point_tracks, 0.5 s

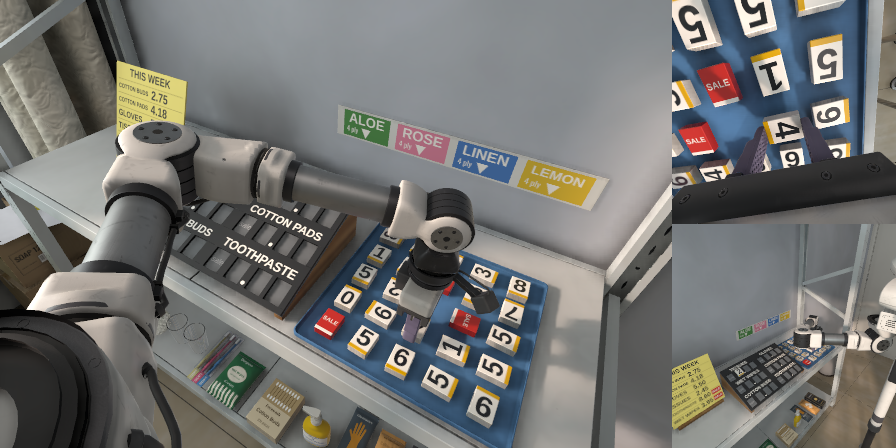R 134 164 625, -3 75 66, -51 55 -66, 45. Base. Camera 567, 2 -75 -66
0: (429.4, 273.4, 0.546)
1: (422.5, 307.7, 0.646)
2: (407.9, 336.1, 0.604)
base: (0.000, 0.000, 0.000)

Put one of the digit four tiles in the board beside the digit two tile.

0: (381.6, 215.7, 0.543)
1: (374.5, 256.3, 0.647)
2: (377.7, 283.7, 0.603)
